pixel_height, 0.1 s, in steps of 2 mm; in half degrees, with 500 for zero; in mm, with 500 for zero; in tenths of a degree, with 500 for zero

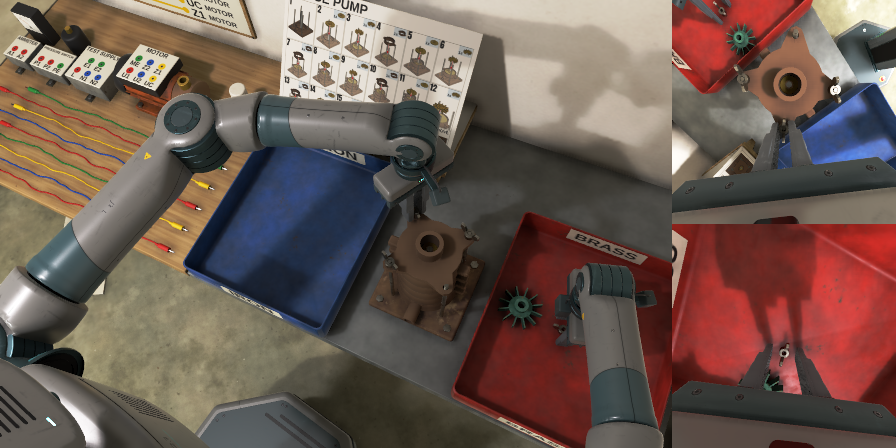R 314 1141 280, -1 100 0, -17 0 -98, 42. L 30 944 462, 1 100 0, -84 1 -55, 17. Base. Camera 1980, -11 90 42, 99 12 0

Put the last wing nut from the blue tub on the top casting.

R563328420 L412209518500502500483
